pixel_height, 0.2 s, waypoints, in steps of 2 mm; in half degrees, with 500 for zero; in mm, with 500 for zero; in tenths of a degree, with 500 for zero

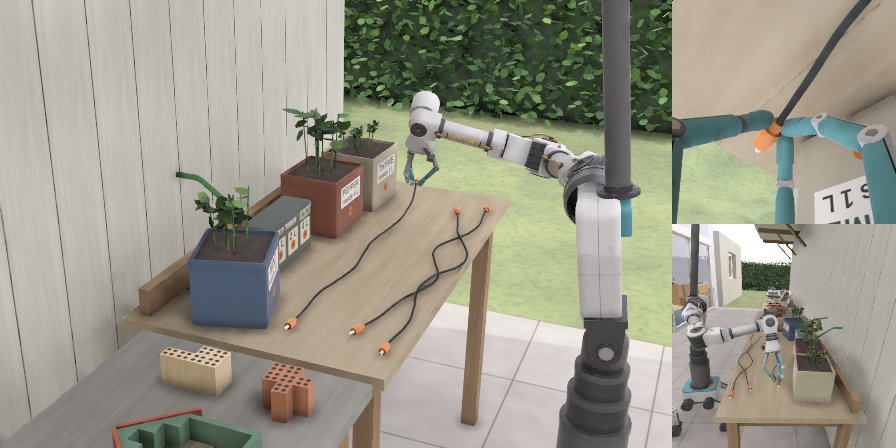R 248 978 2629, -3 92 39, -98 -10 16, 6, tips 0 -16 198, 2 2 197, -8 6 198. Base. Camera 1871, 0 39 92, 100 -1 0

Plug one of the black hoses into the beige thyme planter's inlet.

R414179452501461499494t500513496i496490497m504492498 B500500500
